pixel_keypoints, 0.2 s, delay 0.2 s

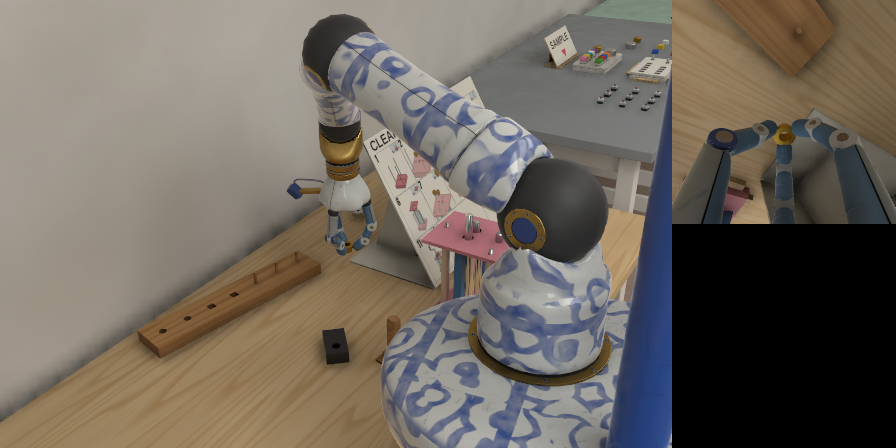R 22 36 1401, 6 84 53, 55 -47 69, 19, tips 0 -17 147, 16 9 147, -14 9 147. Base. Camera 785, -5 -87 -48

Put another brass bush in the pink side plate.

R512411443514507446516497442t500509496i489495494m511493494 B500500500
